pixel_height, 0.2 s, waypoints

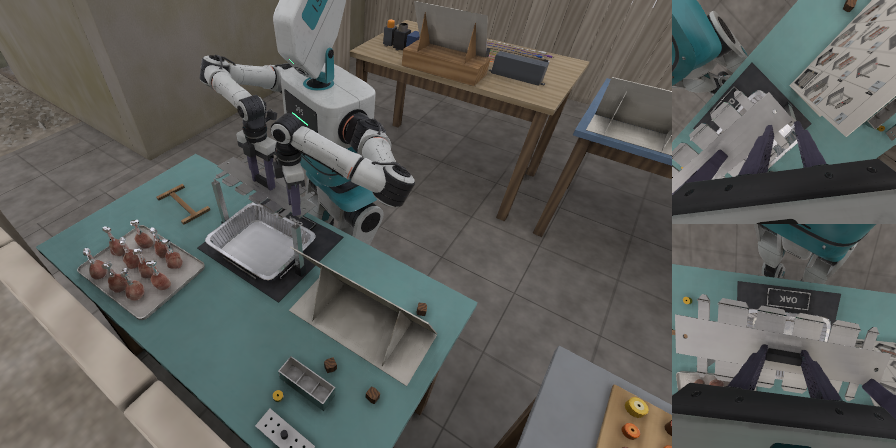R -238 811 1021, 0 100 1, 79 1 -62, 60. L -127 792 881, 0 100 0, 30 0 -95, 38. Base. Camera 1091, 0 70 71, 100 1 0

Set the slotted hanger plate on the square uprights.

R264182274499496500490 L293205299 B500500500
